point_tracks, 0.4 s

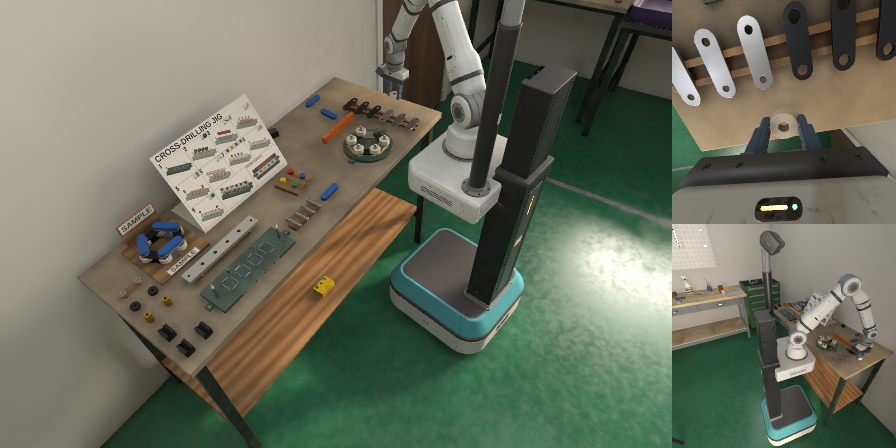R 244 -544 1897, 8 66 75, -73 -48 49, 38. Base. Camera 1136, -8 -66 -75
0: (393.9, 67.2, 1.807)
1: (398.7, 95.7, 1.882)
2: (387.9, 91.0, 1.911)
base: (0.000, 0.000, 0.000)

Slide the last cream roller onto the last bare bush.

0: (388.8, 65.7, 1.734)
1: (393.1, 95.0, 1.812)
2: (383.8, 91.1, 1.836)
